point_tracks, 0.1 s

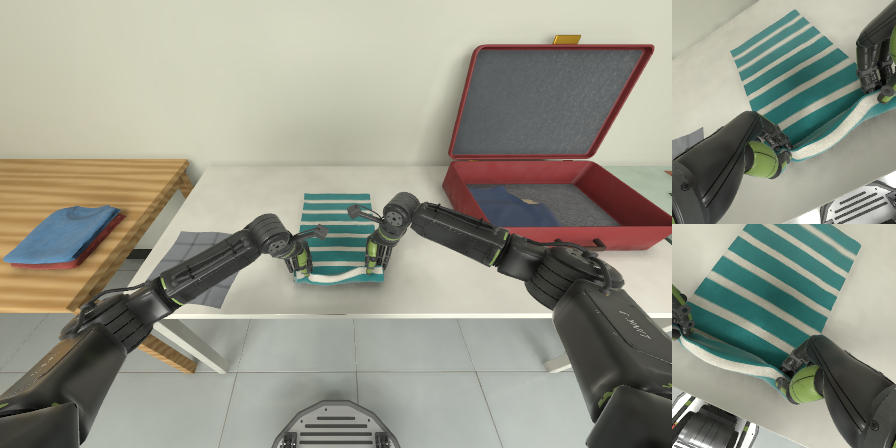R 91 128 671, -20 95 23, 0 -24 97, 2, tips 14 41 123, 17 59 125, 3 56 125, -13 52 121, -28 54 109. L -81 135 662, 19 86 47, -1 48 -88, 0, tips 15 -45 122, 22 -58 126, 4 -57 125, -12 -51 122, -28 -53 109. Base. Head 0 46. Camera 625, 0 -69 -72
0: (377.7, 228.0, 0.643)
1: (368.0, 270.0, 0.661)
2: (367.0, 266.8, 0.682)
3: (0.014, 0.041, 0.123)
4: (0.017, 0.059, 0.125)
5: (0.003, 0.056, 0.125)
6: (-0.013, 0.052, 0.121)
7: (-0.028, 0.054, 0.109)
10: (294.1, 235.5, 0.606)
11: (305.4, 274.1, 0.653)
12: (306.3, 269.4, 0.671)
13: (0.015, -0.045, 0.122)
14: (0.022, -0.058, 0.126)
15: (0.004, -0.057, 0.125)
16: (-0.012, -0.051, 0.122)
17: (-0.028, -0.053, 0.109)
base: (0.000, 0.000, 0.000)
head: (0.001, 0.801)

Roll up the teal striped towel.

0: (377.3, 226.6, 0.650)
1: (367.8, 268.6, 0.664)
2: (366.9, 265.9, 0.683)
3: (0.020, 0.071, 0.107)
4: (0.020, 0.038, 0.117)
5: (0.004, 0.046, 0.120)
6: (-0.013, 0.051, 0.121)
10: (295.0, 231.2, 0.621)
11: (305.6, 271.7, 0.657)
12: (306.5, 267.6, 0.675)
13: (0.020, -0.072, 0.107)
14: (0.019, -0.037, 0.117)
15: (0.005, -0.046, 0.120)
16: (-0.012, -0.051, 0.121)
head: (0.001, 0.799)
